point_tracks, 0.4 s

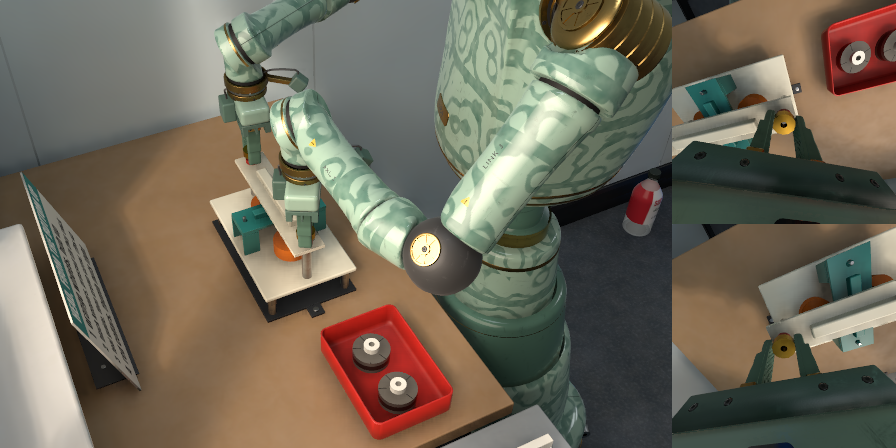R -143 -125 1438, -1 72 69, 32 66 -69, 28. L -46 11 1295, 0 72 70, -5 70 -71, 27. Base. Camera 1059, 0 -72 -69
0: (246.0, 90.3, 1.356)
1: (247.2, 140.9, 1.455)
2: (254.2, 157.9, 1.422)
10: (303.0, 170.9, 1.211)
11: (304.0, 241.5, 1.279)
12: (306.2, 219.8, 1.312)
base: (0.000, 0.000, 0.000)

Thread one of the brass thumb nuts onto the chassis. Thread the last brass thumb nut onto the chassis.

0: (245.6, 91.8, 1.357)
1: (258.2, 144.8, 1.451)
2: (242.9, 156.1, 1.429)
10: (302.0, 172.3, 1.212)
11: (298.6, 233.9, 1.292)
12: (309.9, 229.0, 1.300)
